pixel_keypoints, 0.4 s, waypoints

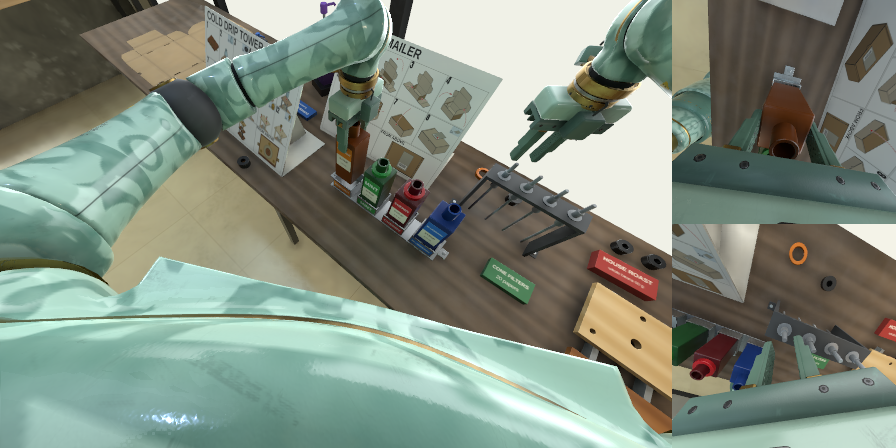R 377 -138 442, 0 43 90, 99 9 -5, 28. L 38 -198 521, -1 43 90, 66 -67 32, 58. Base. Camera 568, 0 -43 -90

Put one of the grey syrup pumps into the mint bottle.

R730337584 L519318555524373540505397549 B500500500
